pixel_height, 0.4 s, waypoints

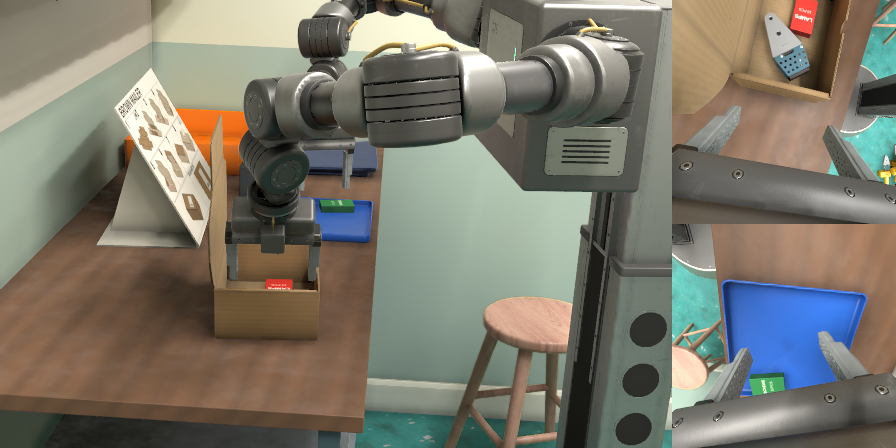R -4 553 1905, 0 100 0, -97 0 -26, 81. L -70 517 1332, -2 90 43, 100 0 4, 100. Base. Camera 653, 1 32 95, 100 -4 0

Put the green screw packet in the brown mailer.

R337176075501518500500 B500500500
